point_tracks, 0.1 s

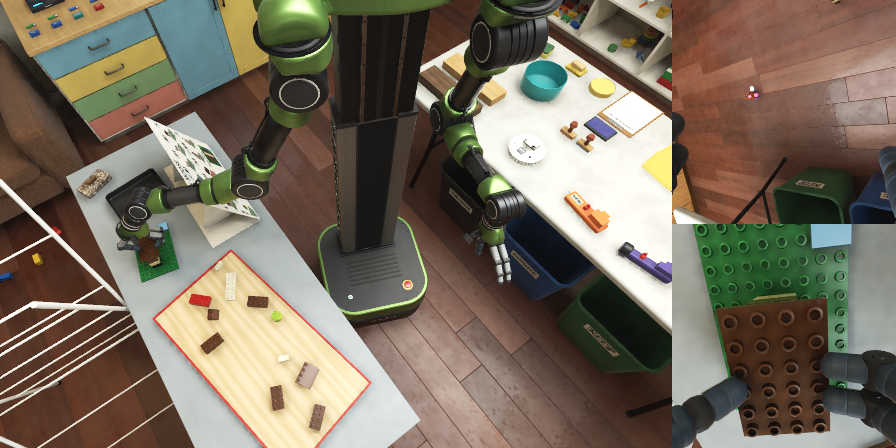R -624 74 1407, 1 48 87, 93 -33 18, 43, tips 0 -31 129, 12 30 130, -12 30 130. L 448 116 1232, 17 86 48, -20 -45 87, 126, tips 0 75 145, 12 -74 147, -12 -73 147. Base. Camera 2107, -3 -47 -88
0: (131.4, 228.3, 1.302)
1: (137.3, 248.7, 1.402)
2: (156.5, 242.2, 1.413)
3: (0.000, -0.031, 0.129)
4: (0.012, 0.030, 0.130)
5: (-0.012, 0.030, 0.130)
10: (489.7, 227.6, 1.175)
11: (477.2, 250.4, 1.296)
12: (503.1, 277.1, 1.168)
13: (0.000, 0.075, 0.145)
14: (0.012, -0.074, 0.147)
15: (-0.012, -0.073, 0.147)
base: (0.000, 0.000, 0.000)

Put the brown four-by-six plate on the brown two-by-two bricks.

0: (134.1, 230.3, 1.316)
1: (142.3, 249.5, 1.417)
2: (156.8, 244.5, 1.425)
3: (0.000, -0.008, 0.118)
4: (0.012, 0.011, 0.122)
5: (-0.012, 0.011, 0.123)
10: (489.4, 227.6, 1.174)
11: (477.0, 250.3, 1.295)
12: (502.8, 277.1, 1.168)
base: (0.000, 0.000, -0.001)
